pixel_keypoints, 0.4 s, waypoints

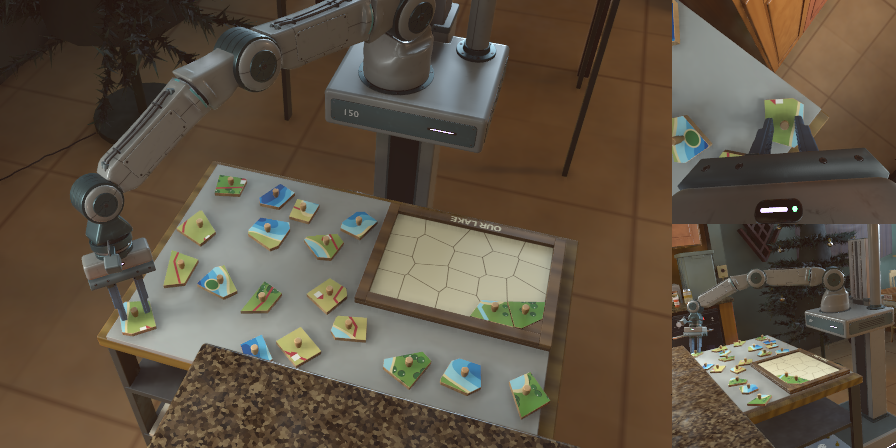R -359 151 1306, 14 86 48, -91 30 -27, 30. Base. Camera 1864, 0 -69 -72

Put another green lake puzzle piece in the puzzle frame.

R280540500304622497293628503 B500500500
